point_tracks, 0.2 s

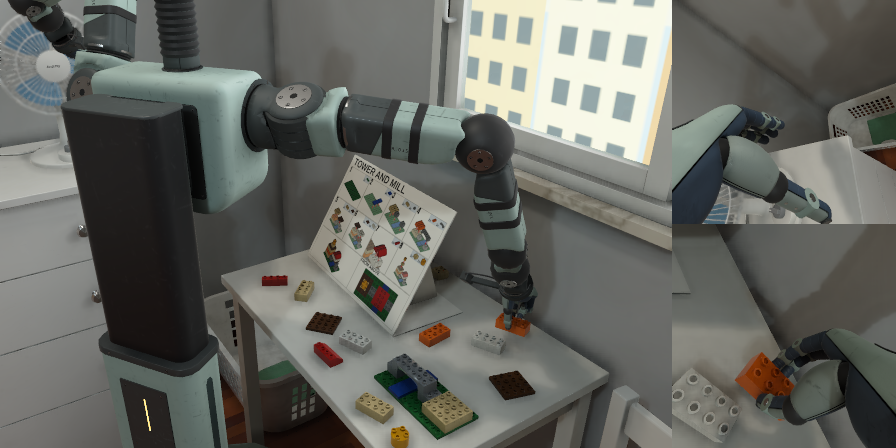R 369 200 1268, 0 90 45, 61 -36 71, 26, tips 13 20 104, 20 58 106, 5 59 105, -8 34 50. L -558 -318 1427, 1 90 43, -41 40 -82, 81, tips 13 10 103, 18 -89 104, 3 -90 105, -11 -90 102. Base. Camera 792, -1 -90 -43
0: (519.1, 269.2, 1.215)
1: (507.0, 323.9, 1.252)
2: (515.9, 313.6, 1.285)
3: (0.013, 0.020, 0.104)
4: (0.020, 0.058, 0.106)
5: (0.005, 0.059, 0.105)
6: (-0.008, 0.034, 0.050)
10: (88.4, 35.1, 1.375)
11: (81.9, 92.7, 1.386)
12: (113.2, 83.4, 1.469)
13: (0.013, 0.010, 0.103)
14: (0.018, -0.089, 0.104)
15: (0.003, -0.090, 0.105)
16: (-0.011, -0.090, 0.102)
base: (0.000, 0.000, 0.000)

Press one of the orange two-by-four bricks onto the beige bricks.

0: (516.2, 269.9, 1.199)
1: (505.9, 323.8, 1.240)
2: (510.9, 316.3, 1.264)
3: (0.015, 0.038, 0.100)
4: (0.019, 0.048, 0.103)
5: (0.005, 0.049, 0.102)
6: (-0.008, 0.034, 0.049)
10: (88.4, 35.3, 1.376)
11: (81.9, 92.8, 1.387)
12: (113.2, 83.6, 1.469)
